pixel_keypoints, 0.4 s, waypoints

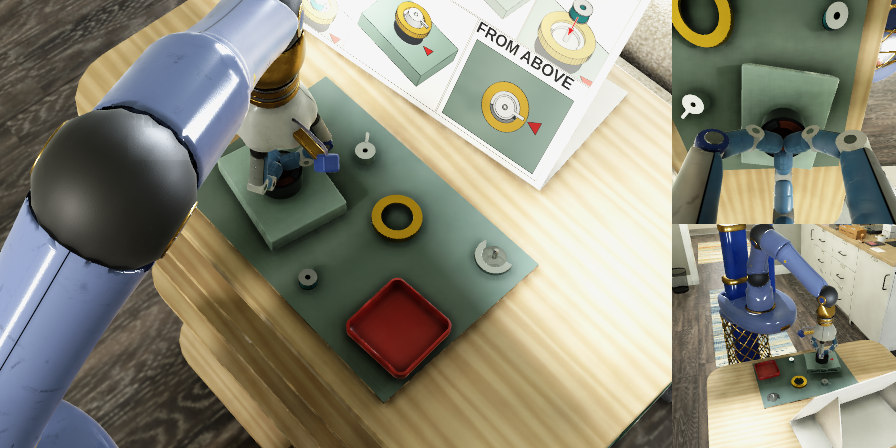R -65 -63 1042, 0 49 87, -99 14 -8, 1, tips 0 -10 132, 7 4 132, -6 3 132. Base. Camera 933, 0 -49 -87

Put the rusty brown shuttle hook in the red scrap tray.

R439312479453409481438412481t500505497i493496496m507497496
